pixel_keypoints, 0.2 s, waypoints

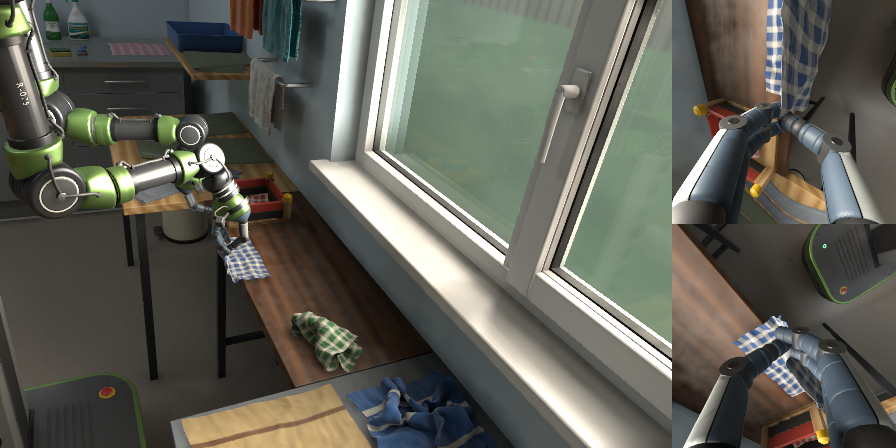R -269 60 1323, -15 86 48, -98 -18 1, 0, tips 0 0 143, 12 -1 144, -12 8 147. L -346 -42 1472, 36 70 62, -84 53 -12, 0, tips 0 3 144, 12 -3 146, -12 -4 146. Base. Camera 822, 10 -87 -48

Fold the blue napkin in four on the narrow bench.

R415480523414542522405538522t500526481i500481488m500472485 L375432522387486519396479521t500471480i500524485m500525486 B501500500
